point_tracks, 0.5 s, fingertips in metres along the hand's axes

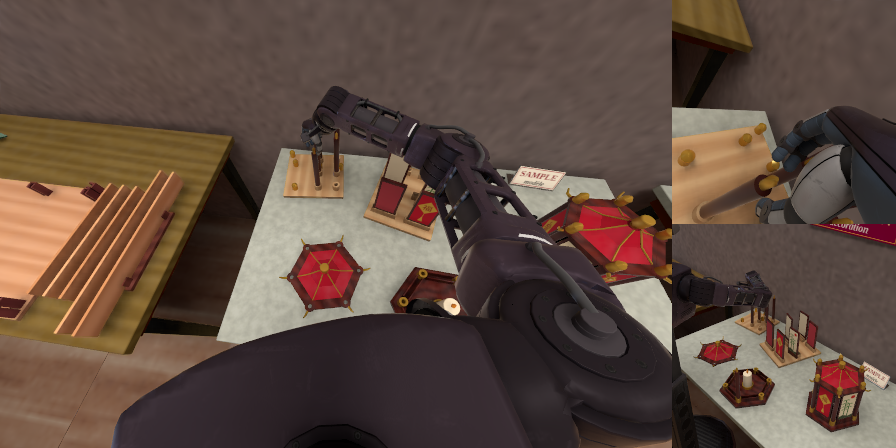R -66 -228 665, 0 47 88, -56 -73 39, 32, tips 12 17 104, 20 61 105, 5 61 105, -8 34 55, -18 33 50. Base. Camera 694, 0 -47 -88
0: (308.6, 109.2, 0.560)
1: (317.6, 151.6, 0.655)
2: (308.4, 141.1, 0.676)
3 thumb: (0.012, 0.017, 0.104)
4 index: (0.020, 0.061, 0.105)
5 middle: (0.005, 0.061, 0.105)
6 ring: (-0.008, 0.034, 0.055)
7 little: (-0.018, 0.033, 0.050)
base: (0.000, 0.000, 0.000)

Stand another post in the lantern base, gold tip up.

0: (309.6, 120.3, 0.587)
1: (316.9, 158.0, 0.686)
2: (310.3, 150.4, 0.701)
3 thumb: (0.012, 0.021, 0.104)
4 index: (0.020, 0.054, 0.105)
5 middle: (0.005, 0.052, 0.105)
7 little: (-0.017, 0.033, 0.049)
